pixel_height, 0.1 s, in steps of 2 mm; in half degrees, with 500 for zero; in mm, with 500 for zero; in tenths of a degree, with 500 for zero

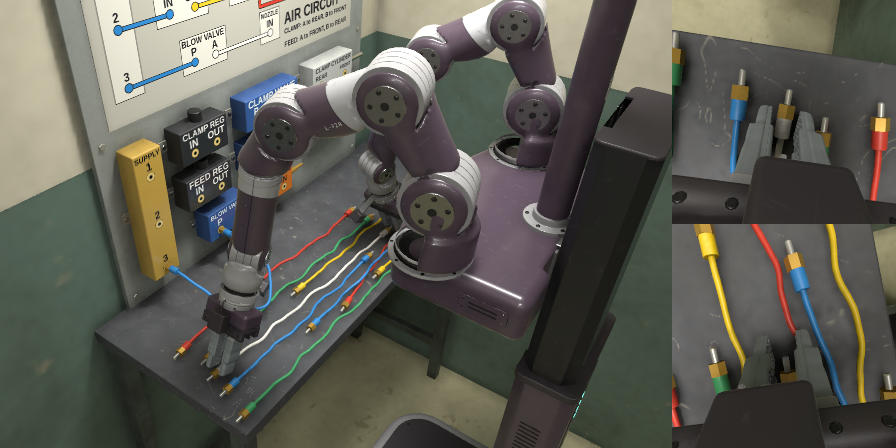R 165 852 1183, 26 90 34, 79 0 -62, 22. L -187 850 727, -25 90 -35, -80 1 60, 22. Base. Camera 1693, 2 59 81, 100 -3 0

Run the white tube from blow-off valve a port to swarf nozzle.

R387227418499500501501 L219364419500500500500 B500500500
